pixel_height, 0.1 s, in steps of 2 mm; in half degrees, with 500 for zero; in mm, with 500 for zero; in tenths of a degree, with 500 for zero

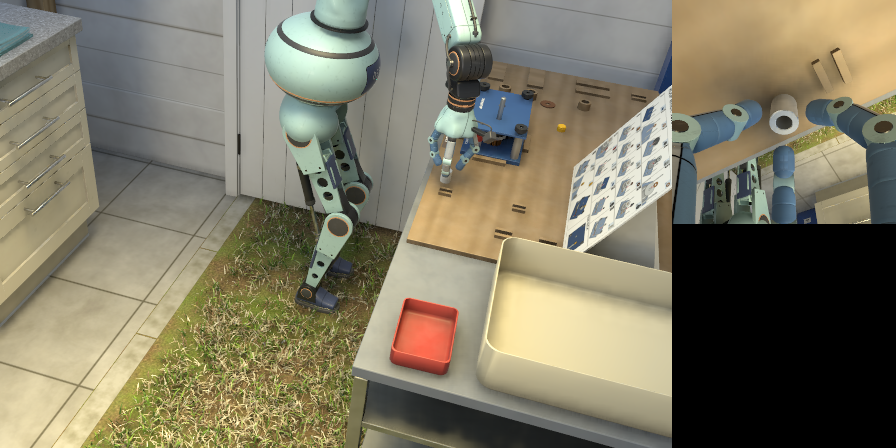R 321 860 1421, -1 100 0, -97 0 -23, 38, tips 0 -27 147, 24 13 147, -24 14 147. Base. Camera 1755, 5 59 80, 100 -8 0

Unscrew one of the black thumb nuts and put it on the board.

R455148467501512499501t500500500i501500500m500500500 B500500500
